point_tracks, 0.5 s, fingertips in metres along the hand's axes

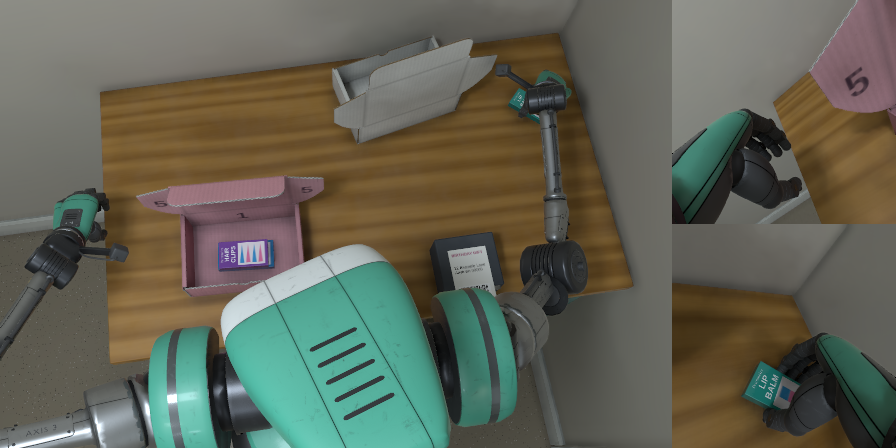R 437 -273 1453, -7 27 96, 58 -77 26, 42, tips 15 14 125, 21 71 126, 4 71 125, -13 71 122, -28 90 109. L -453 -8 1255, -1 14 99, 6 99 -14, 35, tips 15 -22 125, 21 -72 125, 4 -72 126, -13 -72 122, -27 -74 109. Base. Camera 2111, 0 -31 -95
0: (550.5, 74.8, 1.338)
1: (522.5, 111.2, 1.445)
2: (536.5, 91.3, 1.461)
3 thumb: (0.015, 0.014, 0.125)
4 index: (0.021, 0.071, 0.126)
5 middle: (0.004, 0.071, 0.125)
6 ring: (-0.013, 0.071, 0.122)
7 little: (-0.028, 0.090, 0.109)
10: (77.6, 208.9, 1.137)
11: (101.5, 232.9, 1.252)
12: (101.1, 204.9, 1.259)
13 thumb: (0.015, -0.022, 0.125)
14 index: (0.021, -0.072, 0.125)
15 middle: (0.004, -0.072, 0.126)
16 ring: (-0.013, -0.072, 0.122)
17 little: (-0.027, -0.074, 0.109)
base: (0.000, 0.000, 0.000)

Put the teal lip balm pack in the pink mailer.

0: (554.9, 67.2, 1.310)
1: (528.0, 102.1, 1.419)
2: (538.3, 87.4, 1.431)
3 thumb: (0.016, 0.028, 0.123)
4 index: (0.021, 0.065, 0.124)
5 middle: (0.004, 0.070, 0.124)
6 ring: (-0.013, 0.070, 0.122)
7 little: (-0.027, 0.090, 0.109)
10: (77.6, 208.9, 1.137)
11: (101.5, 233.0, 1.252)
12: (101.2, 204.8, 1.259)
16 ring: (-0.013, -0.071, 0.121)
